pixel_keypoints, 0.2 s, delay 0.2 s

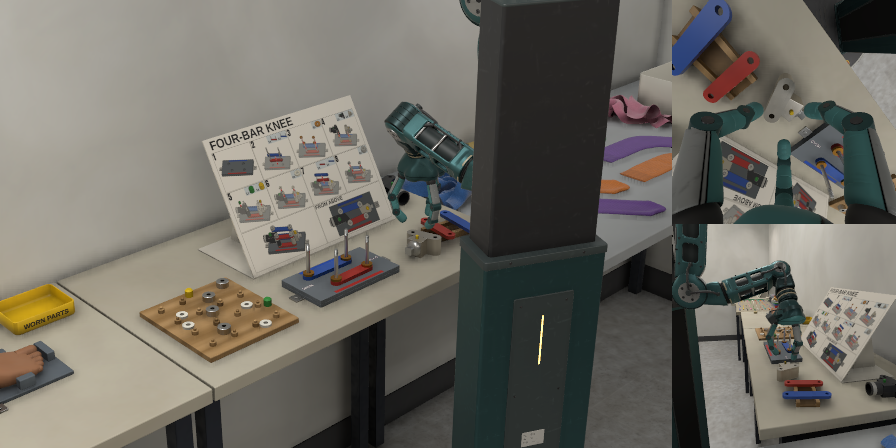R 179 -17 2310, 1 91 42, -56 35 -75, 56, tips 0 -37 153, 31 18 152, -31 18 153. Base. Camera 1052, -1 -91 -42

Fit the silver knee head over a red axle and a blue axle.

R584419503592486504574507502t500501499i501500501m500500500 B500500500
